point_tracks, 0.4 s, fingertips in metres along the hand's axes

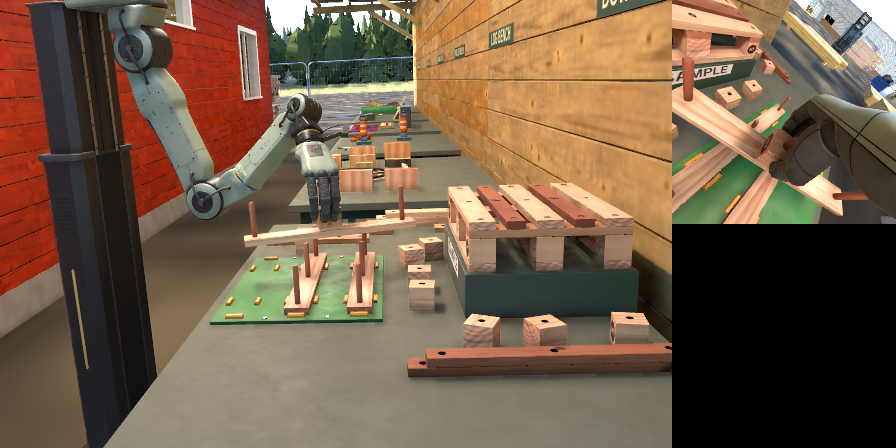R -19 -29 1442, 7 98 21, 20 19 -96, 44, tips 20 26 149, 27 88 150, 5 88 150, -17 80 146. Base. Camera 459, -5 -97 -22
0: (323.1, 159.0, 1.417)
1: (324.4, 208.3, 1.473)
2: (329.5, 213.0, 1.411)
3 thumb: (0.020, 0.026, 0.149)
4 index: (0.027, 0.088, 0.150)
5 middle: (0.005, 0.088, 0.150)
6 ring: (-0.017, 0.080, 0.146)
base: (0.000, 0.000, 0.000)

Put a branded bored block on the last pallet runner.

0: (328.8, 179.3, 1.449)
1: (333.1, 227.3, 1.498)
2: (332.3, 231.7, 1.450)
3 thumb: (0.023, 0.060, 0.138)
4 index: (0.026, 0.066, 0.144)
5 middle: (0.005, 0.075, 0.146)
